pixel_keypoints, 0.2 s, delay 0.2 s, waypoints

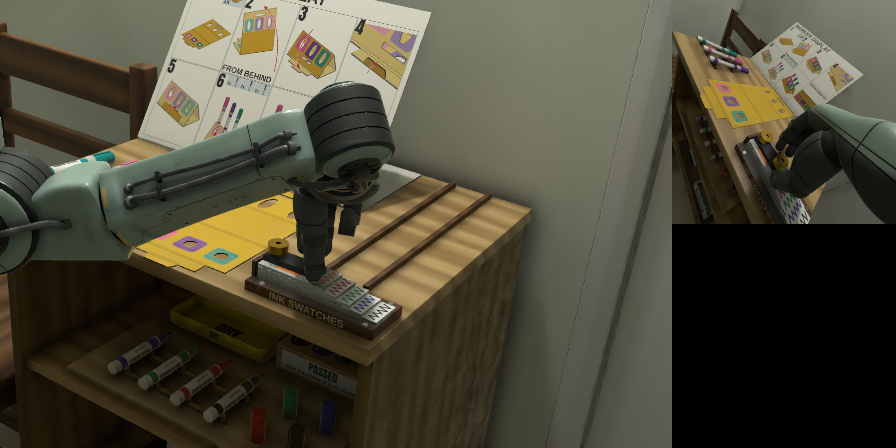R -25 35 1040, -8 82 56, 2 -56 83, 32, tips 19 31 148, 31 81 149, 8 82 150, -13 49 79. Camera 537, 9 -90 -43

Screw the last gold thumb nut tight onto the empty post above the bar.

R486409500477560502478525497t500503501i499497501m500495500
